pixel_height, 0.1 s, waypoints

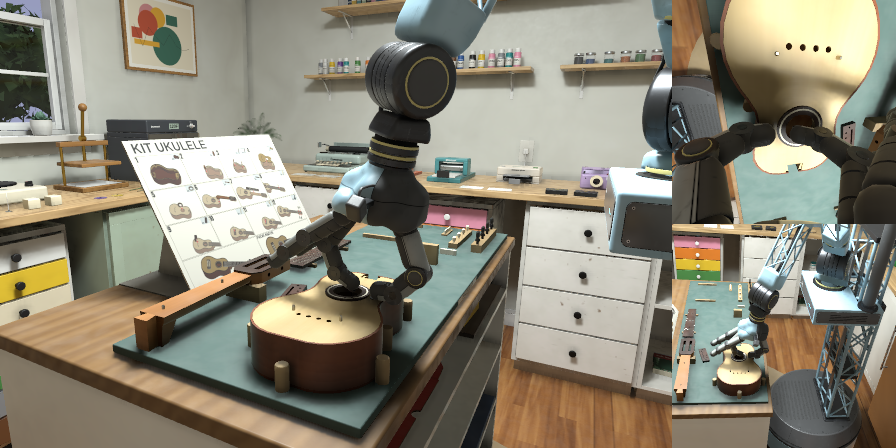R 38 228 599, -17 98 11, -87 -20 46, 16, tips 0 -22 157, 30 123 158, 0 17 160, -30 124 157. Base. Camera 307, 0 22 98, 100 -1 0

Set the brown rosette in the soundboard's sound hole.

R362276100499500499503t500497503i500501499m500499500r500500501 B500500500
